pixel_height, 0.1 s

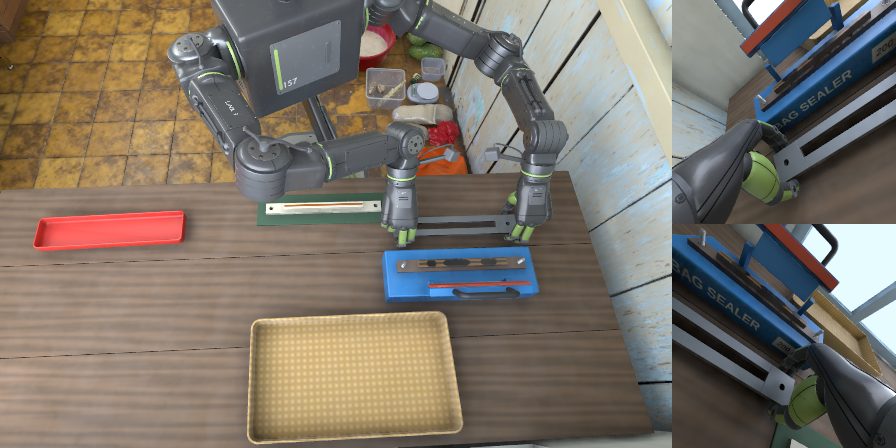R 163 847 365, 0 100 -1, 3 -1 -100, 44, tips 15 16 124, 24 76 125, 6 76 125, -10 43 56, -22 42 51. L 417 848 375, 0 100 0, -5 0 100, 44, tips 14 -16 124, 24 -75 125, 6 -76 126, -10 -42 56, -22 -42 50. Base. Camera 869, 1 92 40, 100 -1 0

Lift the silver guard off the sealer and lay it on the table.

R401225028500500500508t500497500i500505500m500505500r500499502l500499502 L509223026500500500508t500504500i500495500m500494500r500501502l500501502 B500500500
